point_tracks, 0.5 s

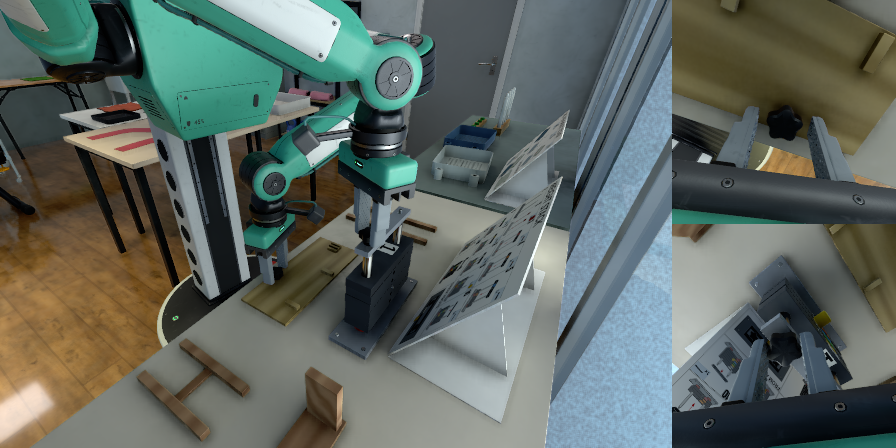R 48 10 472, -1 85 53, -48 -46 74, 29. L -124 94 673, 0 85 53, -37 49 -79, 45. Base. Camera 462, 1 -85 -53
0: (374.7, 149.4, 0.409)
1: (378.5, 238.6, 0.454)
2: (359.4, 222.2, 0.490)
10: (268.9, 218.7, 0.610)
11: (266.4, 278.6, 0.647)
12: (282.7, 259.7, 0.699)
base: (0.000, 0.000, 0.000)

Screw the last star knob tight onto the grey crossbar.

0: (375.5, 149.8, 0.409)
1: (389.8, 230.0, 0.474)
2: (348.3, 230.7, 0.471)
